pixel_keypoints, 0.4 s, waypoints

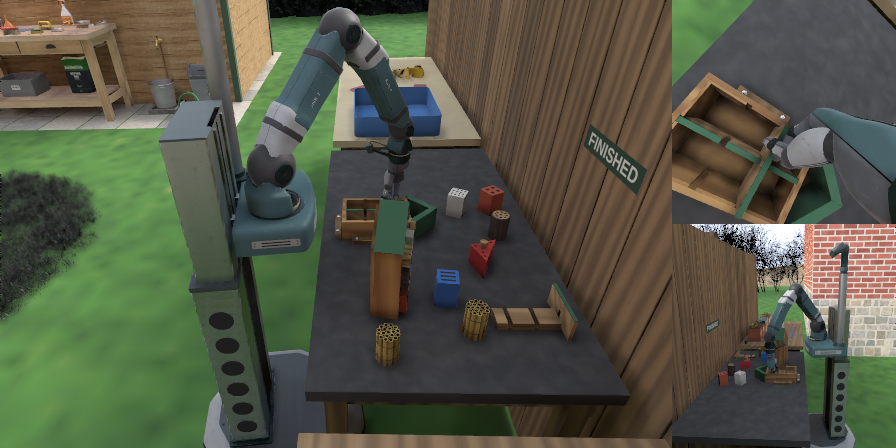R 170 -64 1360, -11 99 -5, 19 7 98, 0, tips 42 53 117, 21 46 121, 4 48 120. Base. Camera 1599, -3 -83 -55

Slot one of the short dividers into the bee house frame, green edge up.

R557412500553468500553469500t517489499i498504502m501500500 B500500500
